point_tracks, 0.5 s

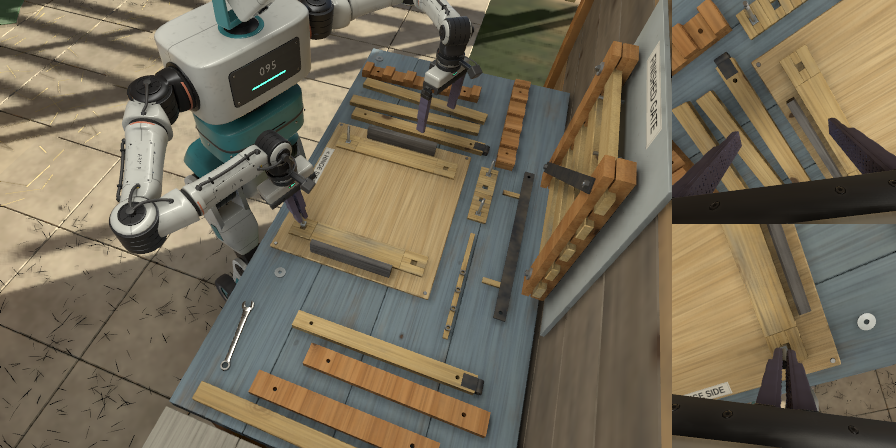R -90 -23 1189, 15 52 84, -76 61 -23, 6. L 284 -305 1323, 0 59 81, -71 57 -41, 128. Base. Camera 1023, 0 -58 -81
0: (288.0, 186.4, 1.088)
1: (303.3, 211.0, 1.192)
2: (295.2, 217.2, 1.186)
10: (443.8, 78.9, 1.226)
11: (419.1, 127.3, 1.293)
12: (451.7, 102.2, 1.354)
base: (0.000, 0.000, 0.000)

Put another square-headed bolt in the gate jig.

0: (287.3, 188.8, 1.093)
1: (301.7, 213.9, 1.196)
2: (295.4, 218.6, 1.191)
